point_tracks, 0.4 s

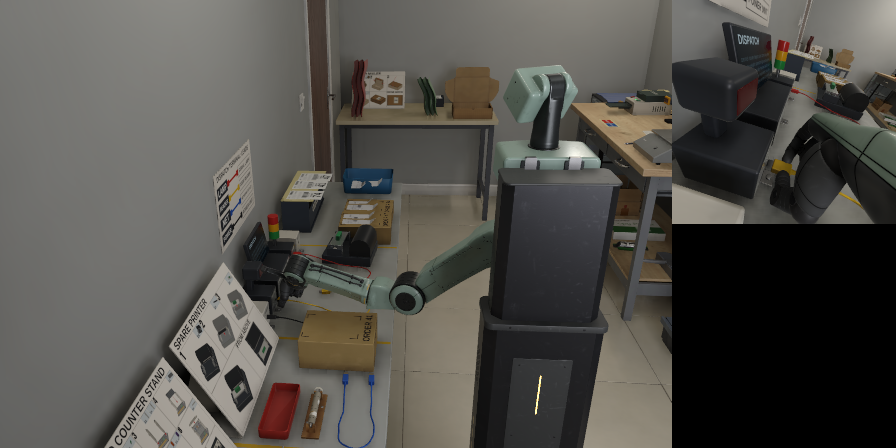R -175 260 1972, -31 82 48, 23 -43 87, 4, tips 23 39 128, 24 70 131, 8 54 76, -14 51 67. Base. Camera 1059, -3 -91 -40
0: (292.6, 272.9, 1.913)
1: (281.6, 302.8, 1.961)
2: (283.8, 298.8, 1.982)
3: (0.023, 0.039, 0.128)
4: (0.024, 0.070, 0.131)
5: (0.008, 0.054, 0.076)
6: (-0.014, 0.051, 0.067)
base: (0.000, 0.000, 0.000)

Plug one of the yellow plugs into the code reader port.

0: (291.5, 272.6, 1.916)
1: (281.3, 302.4, 1.965)
2: (283.0, 299.1, 1.982)
3: (0.024, 0.059, 0.118)
4: (0.029, 0.050, 0.118)
5: (0.008, 0.053, 0.076)
6: (-0.014, 0.051, 0.068)
